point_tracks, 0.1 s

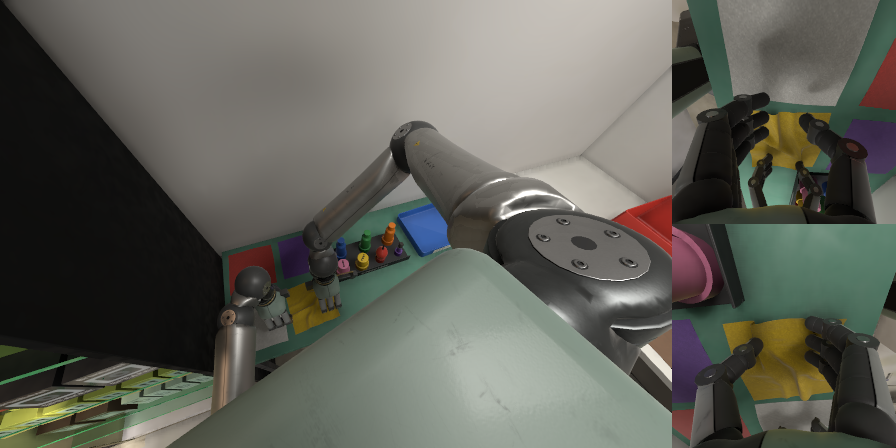R -30 235 793, 1 60 80, 31 76 -57, 49, tips 0 -34 145, 23 32 146, 0 33 147, -23 32 146. L -169 263 733, 7 56 83, -32 -77 55, 34, tips 0 27 145, 23 -25 147, 0 -25 147, -23 -25 147. Base. Camera 806, 0 -58 -82
0: (324.0, 279.3, 0.697)
1: (322.9, 284.8, 0.813)
2: (328.8, 304.4, 0.773)
3: (0.000, -0.034, 0.145)
4: (0.023, 0.032, 0.146)
5: (0.000, 0.033, 0.147)
6: (-0.023, 0.032, 0.146)
10: (267.4, 297.6, 0.634)
11: (277.6, 301.1, 0.748)
12: (281.0, 318.5, 0.718)
13: (0.000, 0.027, 0.145)
14: (0.023, -0.025, 0.147)
15: (0.000, -0.025, 0.147)
16: (-0.023, -0.025, 0.147)
base: (0.000, 0.000, 0.000)

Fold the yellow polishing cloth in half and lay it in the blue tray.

0: (324.2, 279.8, 0.700)
1: (323.0, 285.2, 0.816)
2: (328.9, 304.7, 0.776)
6: (-0.023, 0.033, 0.147)
10: (267.3, 297.7, 0.634)
11: (277.6, 301.3, 0.748)
12: (281.0, 318.5, 0.718)
15: (0.000, -0.026, 0.147)
16: (-0.023, -0.026, 0.147)
